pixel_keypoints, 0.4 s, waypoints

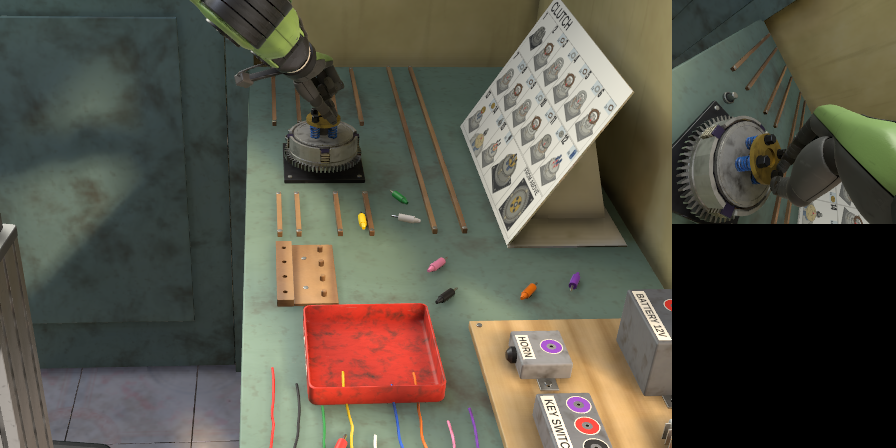R -7 -189 1650, 48 74 47, 5 -55 83, 0, tips 16 35 123, 16 57 125, 7 44 67, -10 42 59. Base. Camera 814, 3 -85 -53

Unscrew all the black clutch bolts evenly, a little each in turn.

R458261489497340499492330501t501513496i502486495m500501497r500501497 B500500500
